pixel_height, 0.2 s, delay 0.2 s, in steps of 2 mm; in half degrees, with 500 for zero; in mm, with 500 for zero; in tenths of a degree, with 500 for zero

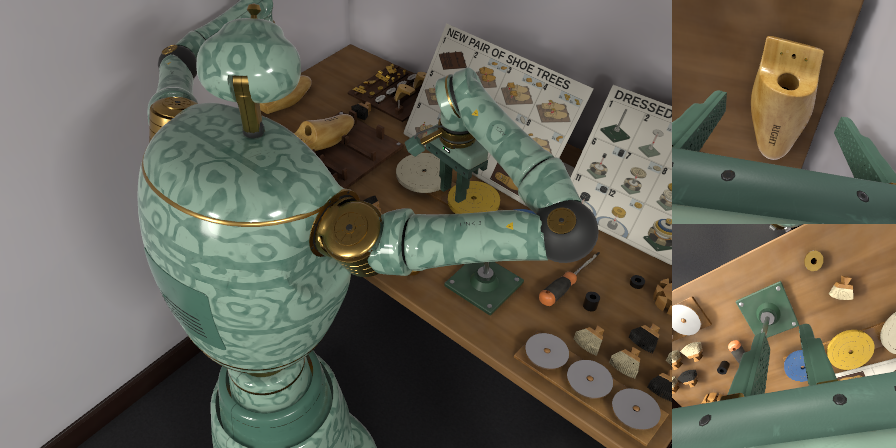R 168 864 943, 0 100 0, -58 0 82, 30. L -239 1028 1628, 4 100 2, -68 1 73, 105. Base. Camera 1982, -4 71 71, 100 6 0

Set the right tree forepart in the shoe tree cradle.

R452189559 L270072477501500500500
